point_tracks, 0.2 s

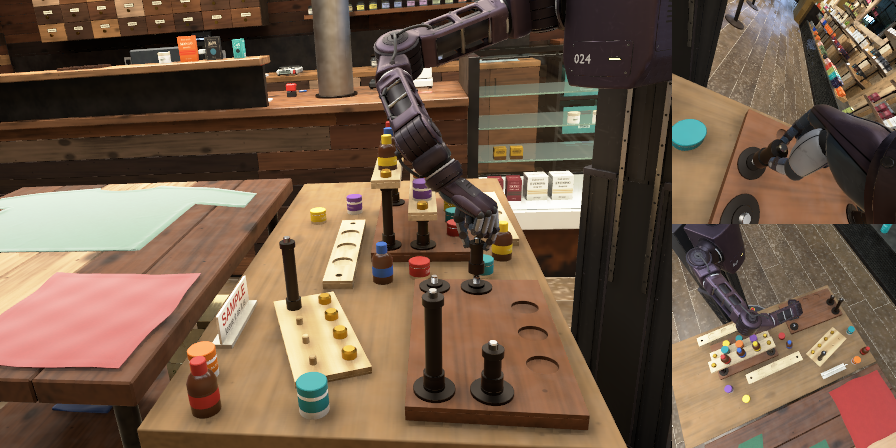R 239 32 935, 7 93 36, 86 12 -49, 11, tips 13 23 104, 12 55 105, 6 37 52, -9 36 47, -18 35 43. Base. Camera 477, -7 -94 -34
0: (477.1, 173.9, 0.893)
1: (467.0, 240.9, 0.943)
2: (484.8, 243.3, 0.928)
3: (0.013, 0.023, 0.104)
4: (0.012, 0.055, 0.105)
5: (0.006, 0.037, 0.052)
6: (-0.009, 0.036, 0.047)
7: (-0.018, 0.035, 0.043)
base: (0.000, 0.000, 0.000)

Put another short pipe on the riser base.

0: (477.2, 175.1, 0.894)
1: (470.1, 242.4, 0.941)
2: (481.7, 244.0, 0.932)
3: (0.016, 0.055, 0.089)
4: (0.019, 0.023, 0.089)
